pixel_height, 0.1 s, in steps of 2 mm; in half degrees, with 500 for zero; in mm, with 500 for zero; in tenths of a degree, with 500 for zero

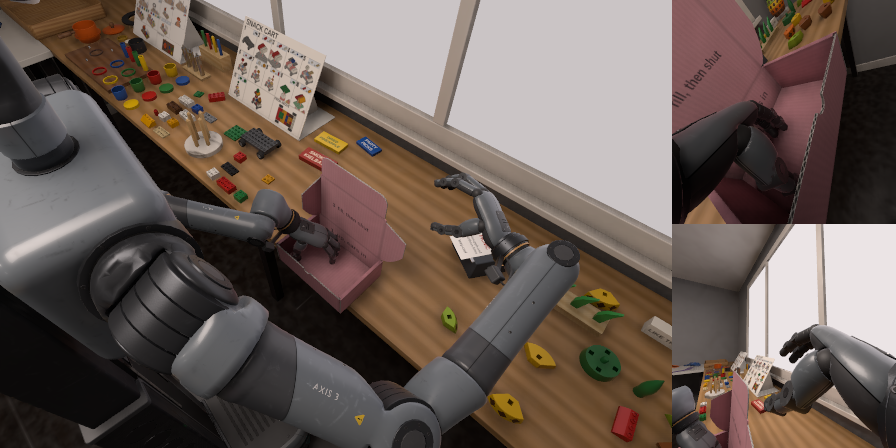R 203 571 493, -70 46 54, 14 -66 74, 67, tips 17 5 124, 27 89 125, 6 89 124, -16 89 121. L -60 892 585, 1 100 1, -100 1 1, 76, tips 17 0 123, 28 -93 125, 6 -92 124, -17 -93 121. Base. Camera 1710, 0 79 62, 100 0 0

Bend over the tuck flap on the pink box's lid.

R419208555503505508501t500500500i500500500m500500500r500500500 L314258405500500501501t500499500i500500500m500496502r500500500 B500500500
